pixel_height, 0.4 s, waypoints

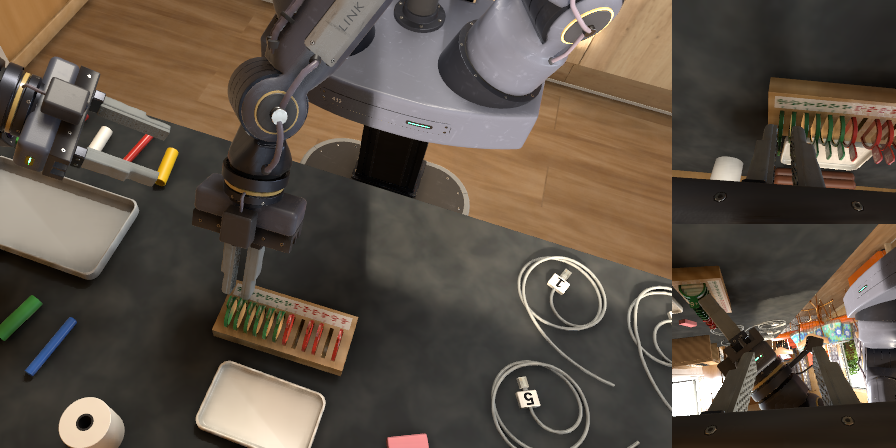R -168 496 396, 87 50 -1, 7 -10 99, 50. L -71 601 291, -14 87 -48, 96 0 -28, 12. Camera 659, 6 84 53, 100 -7 0

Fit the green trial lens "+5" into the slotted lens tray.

R150151163 L242244114500500500500
